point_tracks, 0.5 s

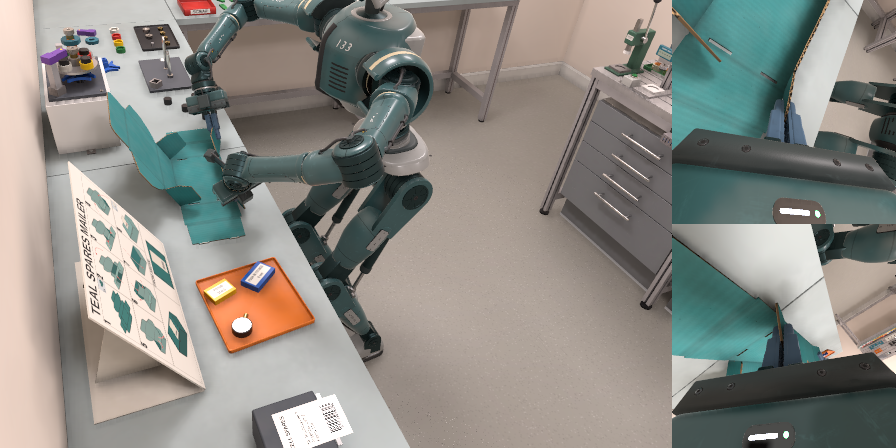R -349 -256 1626, 21 97 9, 98 -21 -8, 3. L -251 -73 1421, -19 22 96, 80 -53 28, 3. Base. Camera 915, 8 -76 -64
0: (204.8, 93.5, 1.615)
1: (210.8, 135.5, 1.627)
2: (218.3, 133.8, 1.625)
10: (236.7, 180.7, 1.306)
11: (239.6, 192.0, 1.424)
12: (231.9, 196.7, 1.417)
base: (0.000, 0.000, 0.000)

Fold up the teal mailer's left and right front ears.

0: (198.8, 94.9, 1.586)
1: (207.9, 137.1, 1.619)
2: (214.2, 135.2, 1.629)
10: (223.2, 173.0, 1.309)
11: (234.7, 195.7, 1.419)
12: (226.8, 195.5, 1.419)
